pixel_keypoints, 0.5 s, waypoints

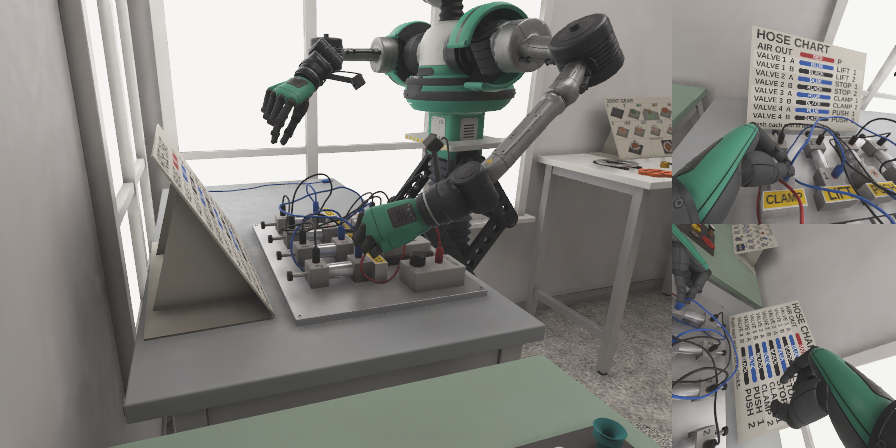R -118 -181 958, -37 90 23, -35 10 -93, 14, tips 15 26 125, 15 68 125, 6 43 74, -10 40 66, -22 39 59. L 44 27 809, -37 43 82, 89 -10 45, 0, tips 17 -42 126, 17 -51 126, 7 -45 63, -10 -43 56, -22 -42 51. Base. Camera 365, 0 -95 -31

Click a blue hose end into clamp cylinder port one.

R462289497445373495440372501t500500500i500500500m500500500r500500500l500500500 L554472500530518502517521497t499516499i498484500m500499509r500502506l500502505 B500500500
